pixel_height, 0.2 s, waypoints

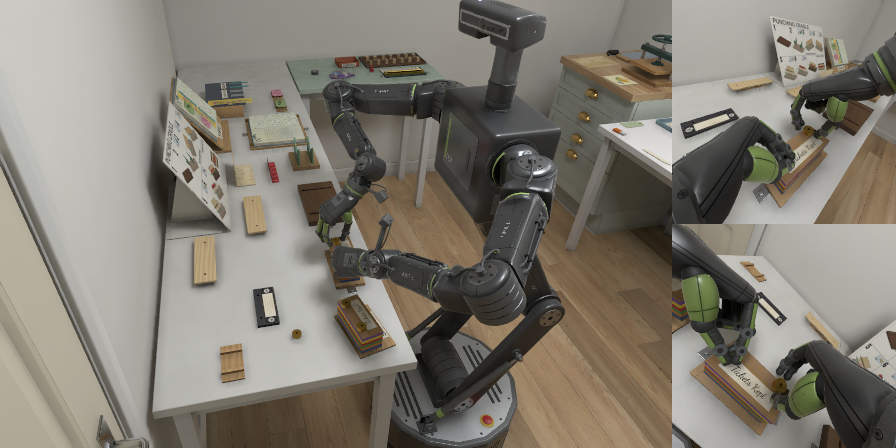R 6 845 1073, 0 100 0, -91 0 -41, 26, tips 15 26 125, 24 67 125, 6 68 126, -10 41 65, -21 40 59. L 45 848 992, 13 71 69, 98 2 -21, 0, tips 17 -42 124, 24 -51 126, 6 -46 120, -10 -41 61, -22 -40 55. Base. Camera 927, 0 60 80, 100 -1 0

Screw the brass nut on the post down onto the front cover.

R335238080500446499501t500500500i500500500m500500500r500499501l500499501 L351263064499500498500t500496498i500503499m500496505r501501501l500500500 B500500500
